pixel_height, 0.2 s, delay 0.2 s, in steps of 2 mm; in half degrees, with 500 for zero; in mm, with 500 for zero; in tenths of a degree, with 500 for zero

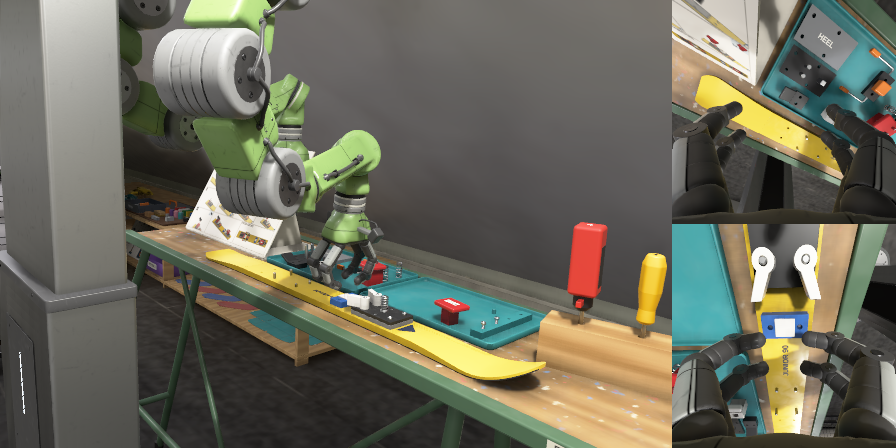R 24 343 1091, -6 100 8, -75 1 -66, 35, tips 18 -25 132, 18 26 132, -18 26 132, -18 -25 132. L -105 239 1378, 0 100 0, 94 0 -33, 94, tips 18 55 147, 18 -55 147, -18 -55 147, -18 55 147. Base. Camera 1249, 1 20 98, 100 -4 0

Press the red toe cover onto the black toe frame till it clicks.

R340283453500500500591t500454515i500547514m500548514r500452514 L287202505500500500501t500500500i500499500m500499500r500500500 B500500500
